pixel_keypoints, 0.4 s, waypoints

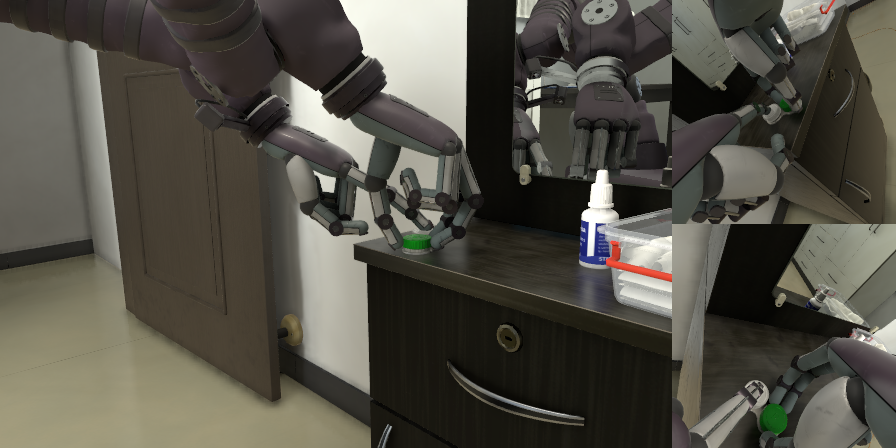R 82 11 631, 6 96 28, 100 -7 0, 26, tips 15 22 140, 23 63 140, 7 62 140, -9 32 69, -22 32 62. L -11 31 708, 10 97 20, -98 7 17, 0, tips 35 -89 105, 34 -158 110, 5 -32 67, -9 -30 61, -22 -30 56. Camera 789, -4 -98 -21

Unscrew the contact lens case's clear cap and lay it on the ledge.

R576340500566517500593515500t501512497i499492498m500493498r500501493l500501495 L485421503472573508489576509t500500501i489567536m500500500r500499500l500500500
